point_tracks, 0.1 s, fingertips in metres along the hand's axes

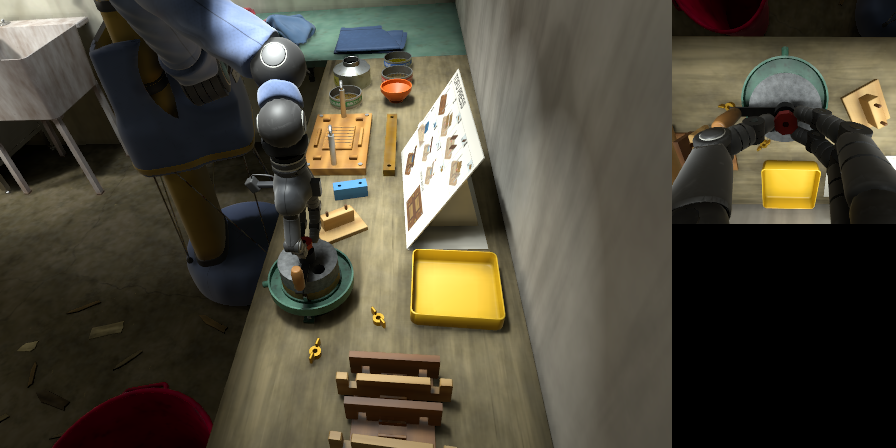R -63 34 905, 9 74 67, 18 -68 72, 21, tips 0 -23 176, 15 22 178, -15 20 177. Base. Camera 796, -9 -74 -67
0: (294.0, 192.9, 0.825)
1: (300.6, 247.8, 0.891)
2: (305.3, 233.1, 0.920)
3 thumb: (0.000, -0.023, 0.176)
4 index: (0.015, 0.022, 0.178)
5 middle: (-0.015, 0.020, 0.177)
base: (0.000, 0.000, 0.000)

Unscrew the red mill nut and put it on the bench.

0: (293.8, 192.5, 0.825)
1: (304.3, 244.7, 0.895)
2: (301.6, 236.0, 0.915)
3 thumb: (0.000, -0.016, 0.174)
4 index: (0.015, 0.013, 0.175)
5 middle: (-0.015, 0.015, 0.176)
